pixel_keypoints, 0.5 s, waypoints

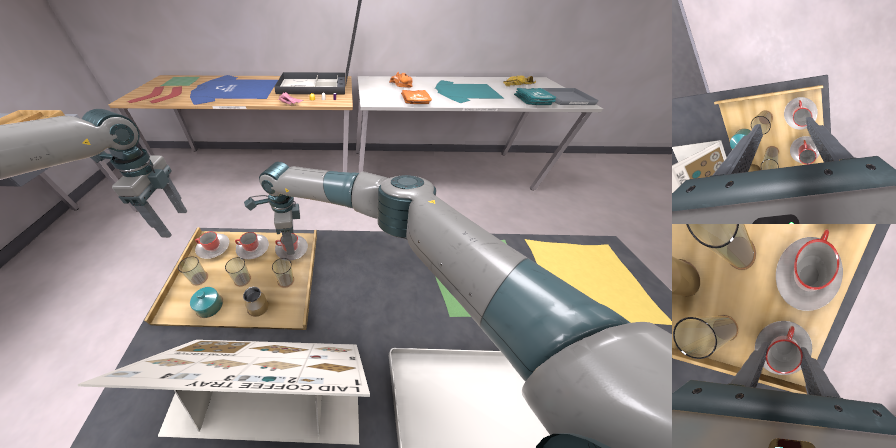R -152 64 822, 0 70 72, -14 -71 69, 57. L -450 -9 683, 1 69 72, 3 -72 69, 82. Base. Camera 680, 0 -69 -72

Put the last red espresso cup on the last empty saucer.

R449489500454546489454510510 L314442500 B500500500
